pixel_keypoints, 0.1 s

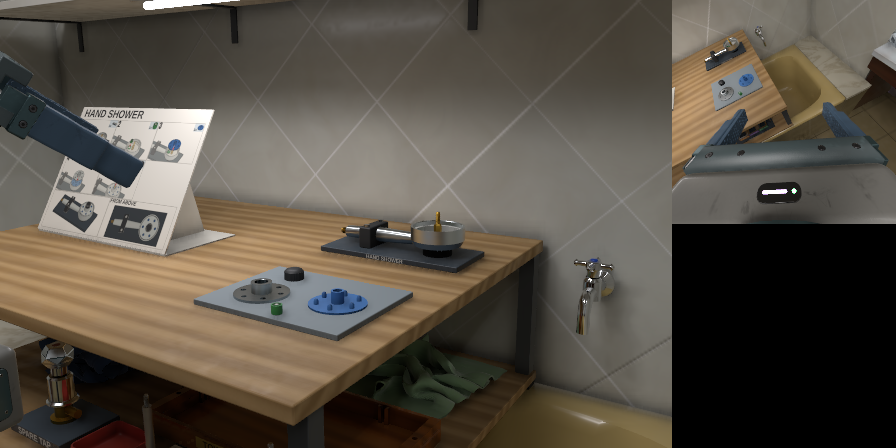R -177 -57 488, 66 43 62, 54 31 -79, 110. Base. Camera 329, -2 -97 -22

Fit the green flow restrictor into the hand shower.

R116242497241359498286416497 B529500484
